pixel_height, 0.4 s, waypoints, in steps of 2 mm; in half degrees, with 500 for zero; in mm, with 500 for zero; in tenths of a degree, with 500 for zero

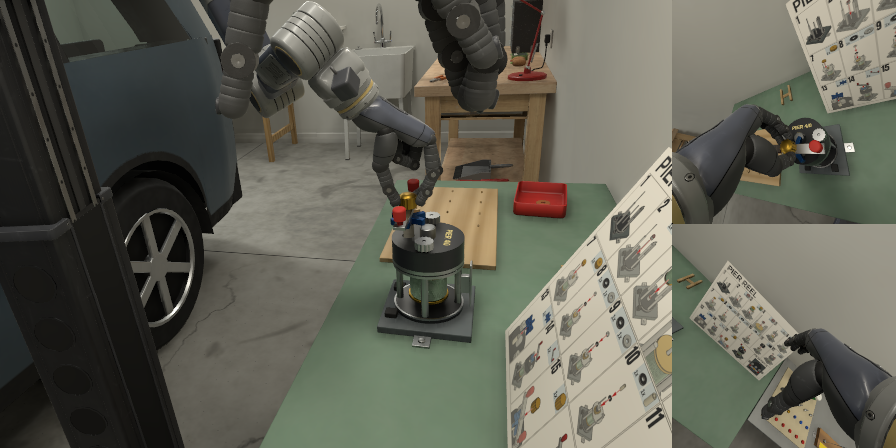R 2 40 251, 0 100 0, 100 0 -8, 96, tips 15 -12 123, 21 106 124, 4 106 125, -13 107 122, -28 104 102. L 76 251 626, 0 100 0, -99 0 -14, 16, tips 16 -31 124, 24 -63 125, 6 -62 125, -10 -43 55, -22 -42 51. Base. Camera 1288, -3 42 91, 100 8 0

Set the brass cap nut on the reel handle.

R346085624500500500500 L406194518500497500486t500499499i500501499m500500500r500501501l501500500 B500500500
